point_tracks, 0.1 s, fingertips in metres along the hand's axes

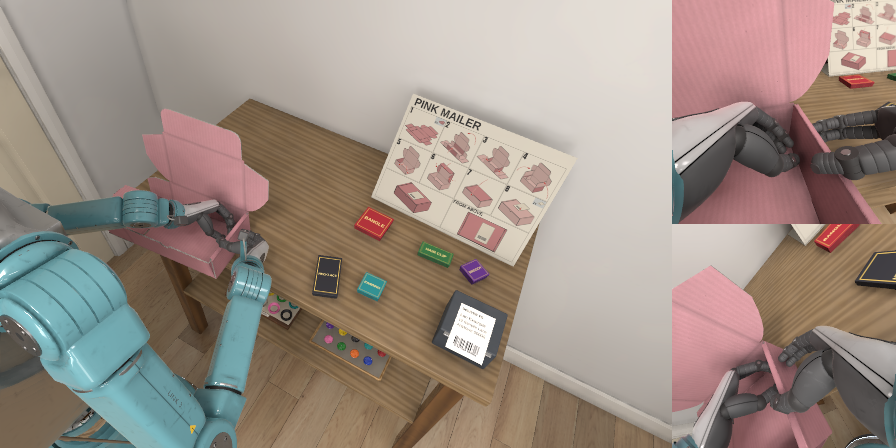R -242 28 960, -74 -39 54, 60 -1 80, 52, tips 4 16 123, 22 80 126, 4 85 126. L -267 27 1014, 50 69 53, -32 71 -62, 11, tips 17 -33 124, 21 -60 124, 5 -60 125. Base. Camera 841, 8 -64 -76
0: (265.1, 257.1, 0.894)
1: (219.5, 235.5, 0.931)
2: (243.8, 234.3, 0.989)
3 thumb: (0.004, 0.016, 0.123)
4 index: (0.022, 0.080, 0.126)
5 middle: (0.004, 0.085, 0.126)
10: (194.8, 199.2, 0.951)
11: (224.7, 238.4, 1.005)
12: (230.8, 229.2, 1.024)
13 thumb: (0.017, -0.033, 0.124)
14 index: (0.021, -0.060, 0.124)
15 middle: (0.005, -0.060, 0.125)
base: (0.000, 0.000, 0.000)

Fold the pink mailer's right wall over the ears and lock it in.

0: (265.2, 254.3, 0.898)
1: (220.9, 233.5, 0.937)
2: (239.0, 233.9, 0.984)
3 thumb: (-0.006, 0.025, 0.120)
5 middle: (0.004, 0.075, 0.126)
10: (199.7, 200.0, 0.952)
11: (228.8, 240.0, 1.004)
12: (235.5, 229.9, 1.025)
13 thumb: (0.017, -0.031, 0.125)
14 index: (0.022, -0.059, 0.125)
15 middle: (0.004, -0.062, 0.125)
